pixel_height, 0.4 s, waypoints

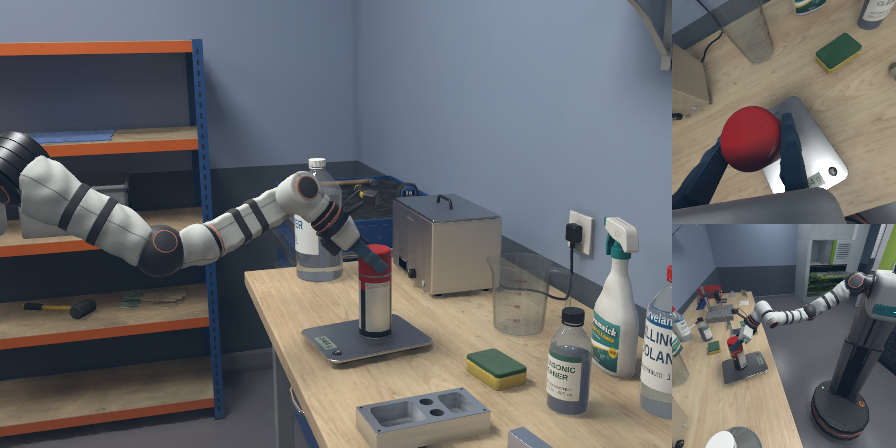R 76 408 1300, 71 70 9, 10 2 -99, 64. Camera 577, 0 24 97, 100 2 0

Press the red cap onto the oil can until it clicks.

R380264169498500503488
